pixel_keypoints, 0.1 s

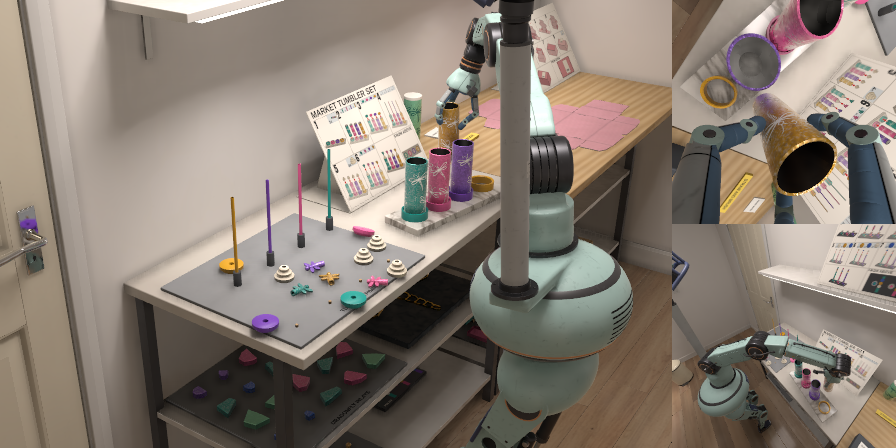R 319 -287 2478, -29 88 38, -87 -41 27, 53, tips 0 -32 146, 32 19 146, -30 18 146. Base. Camera 1057, 0 -90 -44

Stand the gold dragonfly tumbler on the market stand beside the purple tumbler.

R651293503645358503625346502t500516494i477489492m525488490
